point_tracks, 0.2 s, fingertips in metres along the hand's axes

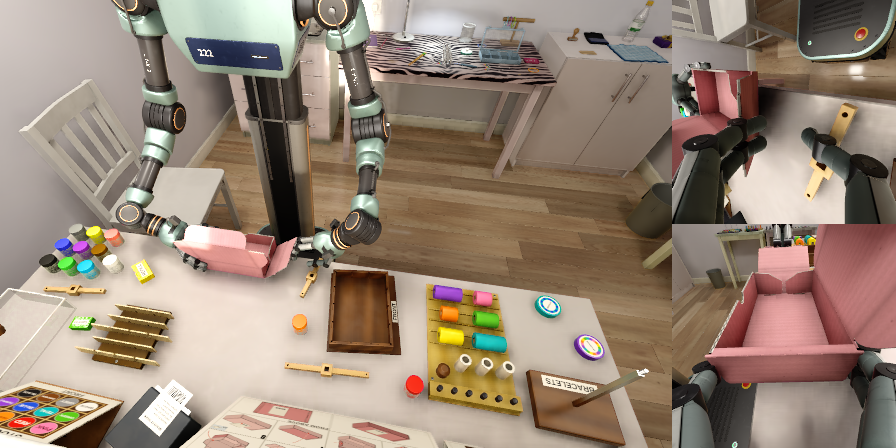R -379 73 997, 88 41 23, -17 73 -66, 115, tips 0 -66 146, 12 66 147, -12 66 147. L -92 99 942, -67 39 64, 72 56 41, 35, tips 0 27 146, 12 -25 147, -12 -25 147. Base. Camera 817, 1 -67 -74
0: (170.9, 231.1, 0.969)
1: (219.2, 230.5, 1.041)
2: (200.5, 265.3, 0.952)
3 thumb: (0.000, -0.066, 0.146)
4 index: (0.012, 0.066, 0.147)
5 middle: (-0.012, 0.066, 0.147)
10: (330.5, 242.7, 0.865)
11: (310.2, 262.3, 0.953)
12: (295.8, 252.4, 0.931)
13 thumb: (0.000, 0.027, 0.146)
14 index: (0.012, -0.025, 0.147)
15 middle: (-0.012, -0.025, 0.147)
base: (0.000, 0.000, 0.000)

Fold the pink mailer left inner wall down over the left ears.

0: (171.0, 231.0, 0.969)
1: (218.3, 232.1, 1.037)
2: (201.7, 263.0, 0.957)
3 thumb: (0.000, -0.043, 0.149)
4 index: (0.012, 0.045, 0.150)
5 middle: (-0.012, 0.048, 0.150)
10: (322.0, 241.2, 0.869)
11: (301.0, 260.1, 0.955)
12: (286.7, 249.7, 0.931)
14 index: (0.012, -0.026, 0.147)
15 middle: (-0.012, -0.026, 0.147)
